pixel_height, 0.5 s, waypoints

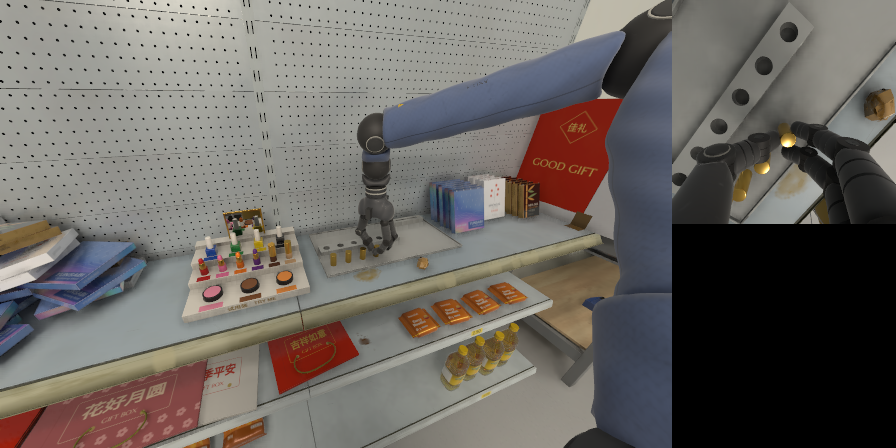R 126 409 605, 7 100 -1, 81 -6 -59, 5, tips 0 -15 175, 15 18 178, -15 8 175. Base. Head -18 28. Camera 451, 0 47 88, 100 0 0

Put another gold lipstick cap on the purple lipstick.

R374243054500500500495t500508497i500487496m500501500 B500500500
